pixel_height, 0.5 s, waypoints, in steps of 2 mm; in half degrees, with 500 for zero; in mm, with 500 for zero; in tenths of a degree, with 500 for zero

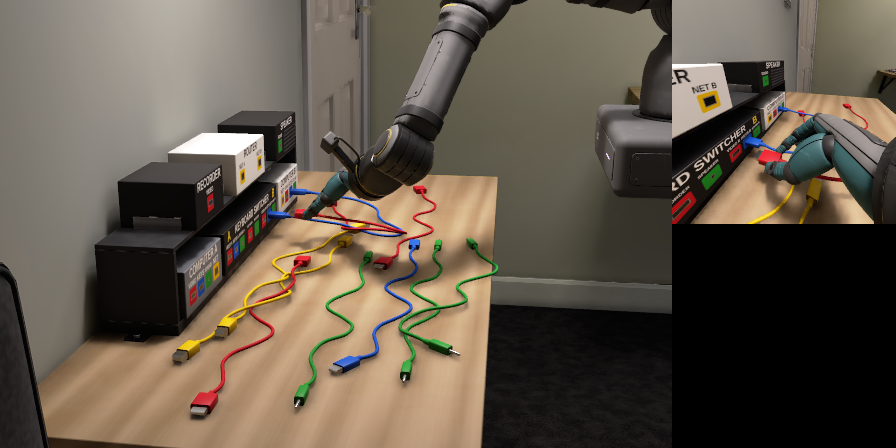R -38 353 1304, -71 68 19, 19 -8 98, 8, tips 15 24 105, 13 52 105, 6 38 53. Base. Camera 1165, 0 28 96, 100 1 0

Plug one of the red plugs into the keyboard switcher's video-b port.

R291216400501501501492t501513496i502488496m500500500 B500500500
